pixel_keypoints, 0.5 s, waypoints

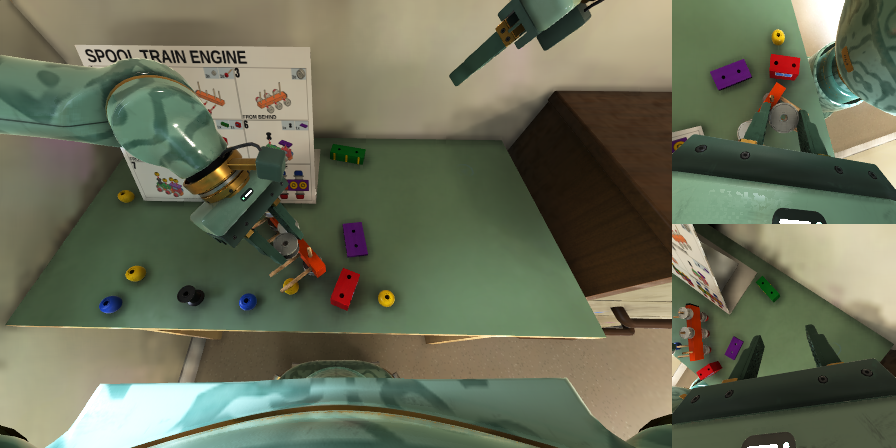R 207 -241 342, -36 14 92, 70 -61 37, 58. L -77 31 346, 43 65 63, -48 76 -44, 37. Base. Camera 446, 0 -51 -86

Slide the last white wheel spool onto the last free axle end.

R739135499621278501645251500 L422444538468535553474520507 B500500500
